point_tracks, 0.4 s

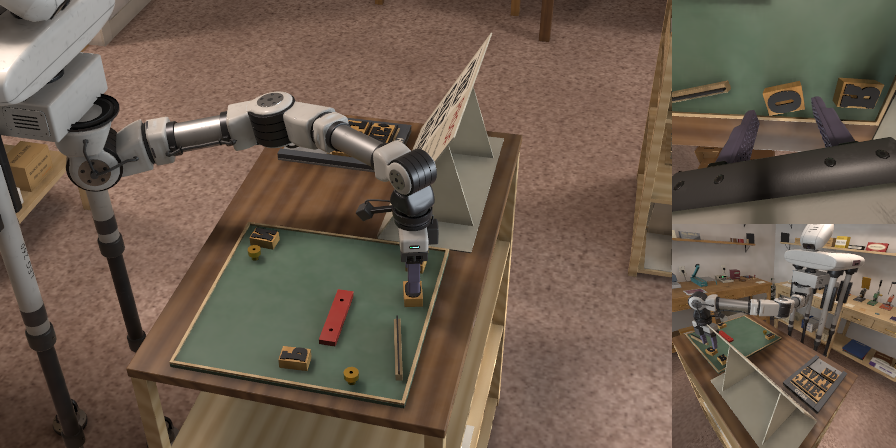R 139 91 1762, 5 80 60, -1 -60 80, 62. Base. Camera 1226, -5 -79 -61
0: (411.4, 220.1, 1.689)
1: (413.0, 287.5, 1.729)
2: (409.9, 258.5, 1.794)
base: (0.000, 0.000, 0.000)

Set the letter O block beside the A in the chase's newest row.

0: (411.0, 230.0, 1.703)
1: (413.3, 296.5, 1.743)
2: (410.6, 267.2, 1.808)
